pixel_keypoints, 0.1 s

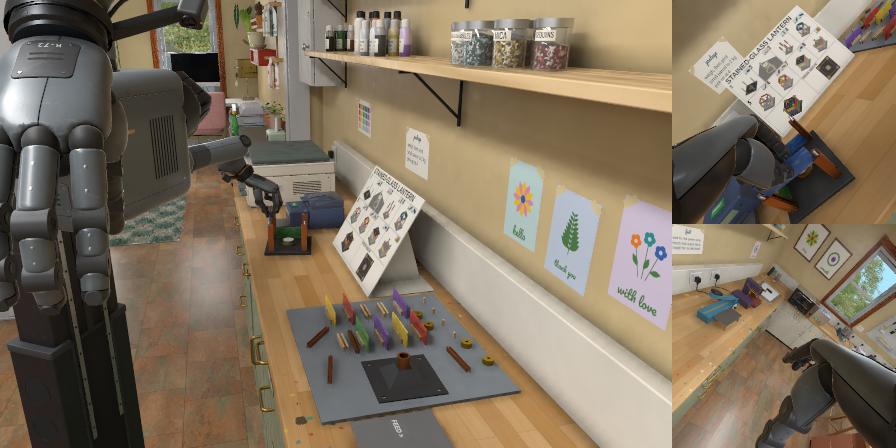R -160 15 358, -1 95 33, 19 32 -93, 96, tips 17 -13 122, 29 106 123, 6 107 125, -18 107 121. L -215 -36 1753, 11 92 37, -99 10 5, 0, tips 17 -41 123, 24 -56 124, 6 -55 124, -14 -43 56. Base. Camera 660, 0 -95 -32

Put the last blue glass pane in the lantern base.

R230252498t500500500 L427430500t504479491i499511495m500509496r500500500 B500500500
